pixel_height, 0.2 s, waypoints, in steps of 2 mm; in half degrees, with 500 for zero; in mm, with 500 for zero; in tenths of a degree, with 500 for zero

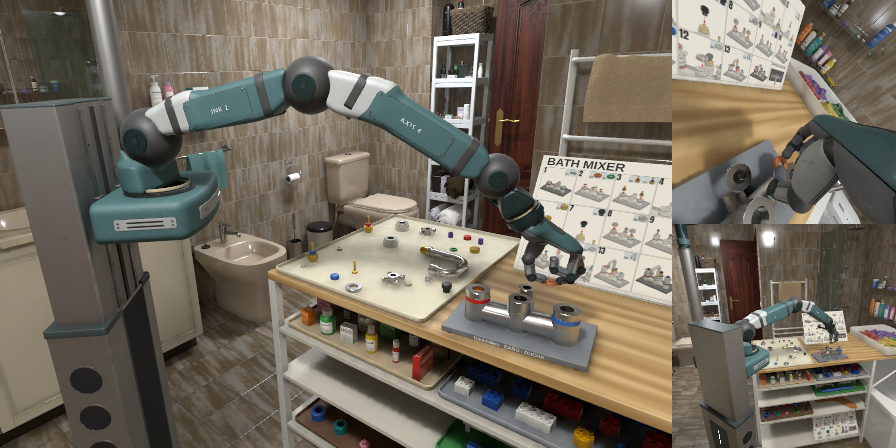R 381 381 749, 0 100 0, 98 0 -22, 7, tips 18 31 107, 18 61 108, 7 45 64. Base. Camera 1359, -1 31 95, 100 4 0

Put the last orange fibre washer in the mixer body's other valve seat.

R568304482500505500496t499501499i501495497m500500500 B500500500
